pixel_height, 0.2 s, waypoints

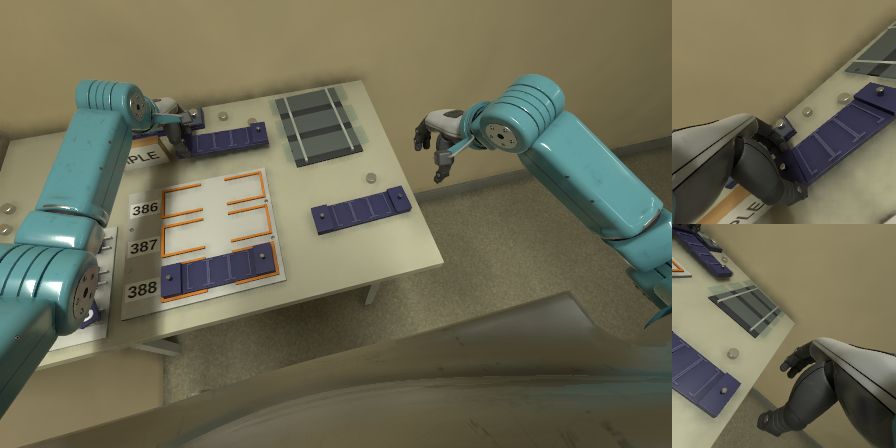R 179 459 384, 0 100 -1, -26 1 97, 66, tips 15 6 124, 21 87 125, 4 87 125. L -332 513 483, 5 100 3, 25 1 -97, 52, tips 15 -13 125, 21 -79 125, 4 -80 125. Base. Camera 556, 0 88 47, 100 0 0

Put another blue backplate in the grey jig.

R429159097500500500501i500500500m500500500 L180139061500500500485t502466492i500521496m500511498 B500500500
